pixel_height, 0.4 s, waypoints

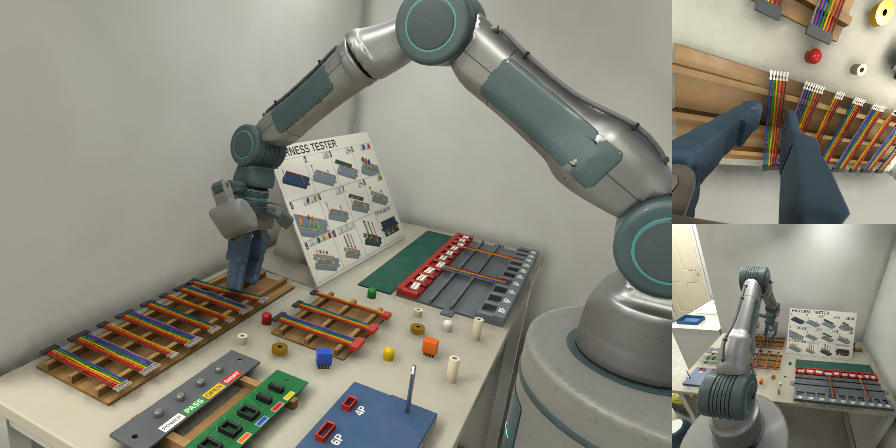R -148 419 887, -10 98 -20, -45 -22 -86, 29. Base. Camera 466, 3 31 95, 100 -8 0

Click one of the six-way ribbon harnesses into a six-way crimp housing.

R237284044500485500500 B500500500
